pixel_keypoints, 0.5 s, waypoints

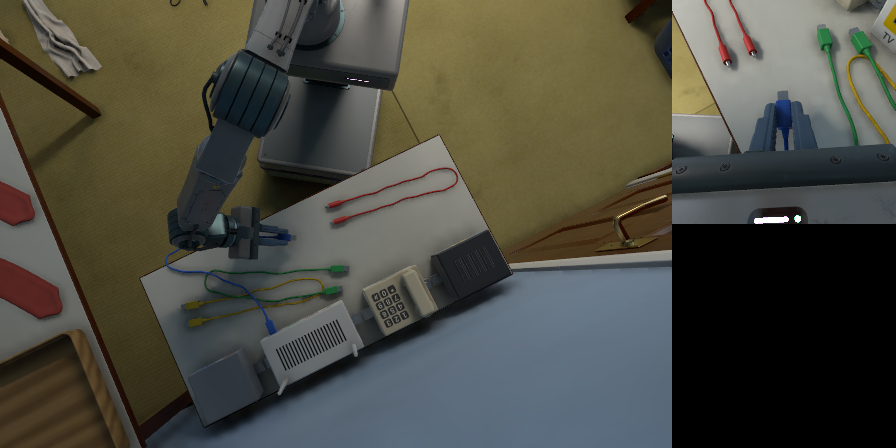R -124 30 1046, 75 10 65, -3 99 -12, 15. Camera 1938, 0 -12 -99

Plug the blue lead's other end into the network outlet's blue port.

R353550456402578453398589455
